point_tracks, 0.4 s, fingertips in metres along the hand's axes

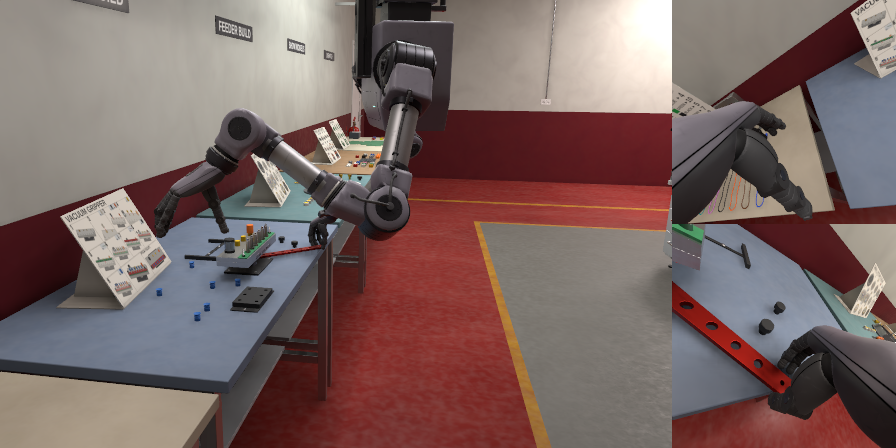R -66 80 2159, -1 97 24, -65 -19 74, 37, tips 15 22 124, 23 74 125, 5 75 125, -13 68 122, -33 69 109. L -281 9 1111, -1 97 24, 99 -2 11, 96, tips 15 12 123, 26 -105 124, 5 -106 125, -16 -106 122, -40 -102 103. Base. Camera 615, 1 -97 -24
0: (318.0, 213.3, 2.130)
1: (322.6, 245.3, 2.138)
2: (313.3, 242.1, 2.181)
3 thumb: (0.015, 0.022, 0.124)
4 index: (0.023, 0.074, 0.125)
5 middle: (0.005, 0.075, 0.125)
6 ring: (-0.013, 0.068, 0.122)
7 little: (-0.033, 0.069, 0.109)
10: (189.7, 167.2, 1.082)
11: (222.7, 226.8, 1.117)
12: (162.9, 228.0, 1.104)
13 thumb: (0.015, 0.012, 0.123)
14 index: (0.026, -0.105, 0.124)
15 middle: (0.005, -0.106, 0.125)
16 ring: (-0.016, -0.106, 0.122)
17 little: (-0.040, -0.102, 0.103)
base: (0.000, 0.000, 0.000)

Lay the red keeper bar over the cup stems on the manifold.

0: (311.1, 207.5, 2.106)
1: (315.7, 240.0, 2.112)
2: (306.2, 236.7, 2.156)
3 thumb: (0.015, 0.020, 0.124)
5 middle: (0.005, 0.074, 0.125)
6 ring: (-0.013, 0.074, 0.122)
7 little: (-0.034, 0.074, 0.109)
10: (189.7, 167.1, 1.081)
11: (222.7, 226.8, 1.117)
12: (162.8, 227.9, 1.104)
